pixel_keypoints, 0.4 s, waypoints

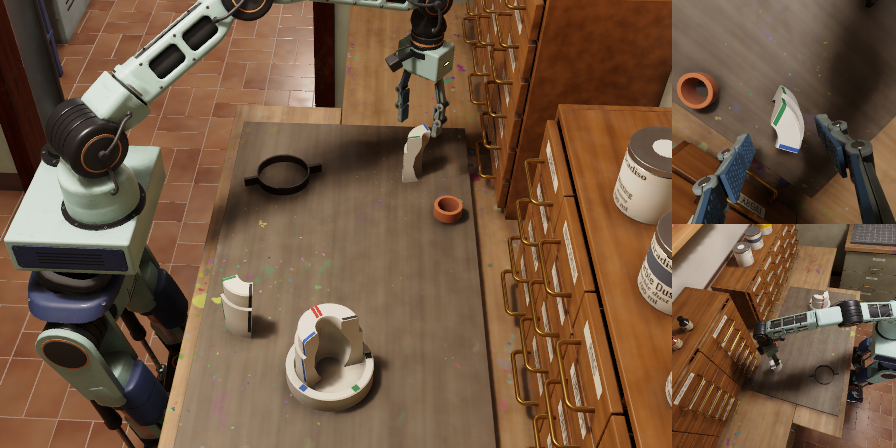R 174 -217 1708, 0 73 68, -78 -43 46, 72. Base. Camera 1204, 0 -72 -70

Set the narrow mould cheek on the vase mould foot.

R588269501602354502566329501 B500500500
